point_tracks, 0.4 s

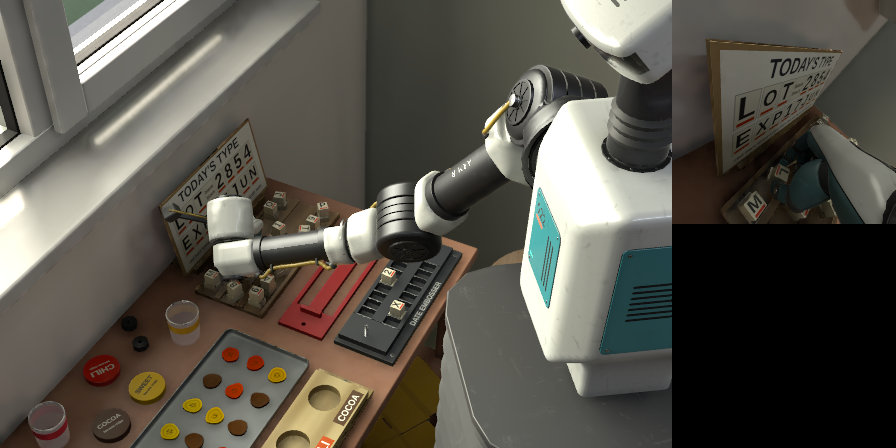R -197 61 1790, -13 73 68, 11 -67 74, 8, tips 15 30 124, 15 63 126, 6 43 74, -10 40 66, -21 39 60. Base. Camera 1275, -1 -74 -67
0: (230.1, 208.2, 1.709)
1: (224.8, 262.3, 1.780)
2: (227.8, 251.5, 1.801)
3: (0.015, 0.030, 0.124)
4: (0.015, 0.063, 0.126)
5: (0.006, 0.043, 0.074)
6: (-0.010, 0.040, 0.066)
7: (-0.021, 0.039, 0.060)
base: (0.000, 0.000, 0.000)

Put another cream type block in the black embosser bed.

0: (230.2, 208.1, 1.708)
1: (225.3, 260.6, 1.782)
2: (227.4, 253.0, 1.797)
3: (0.016, 0.037, 0.122)
4: (0.016, 0.053, 0.124)
5: (0.006, 0.044, 0.073)
6: (-0.010, 0.040, 0.064)
7: (-0.022, 0.039, 0.059)
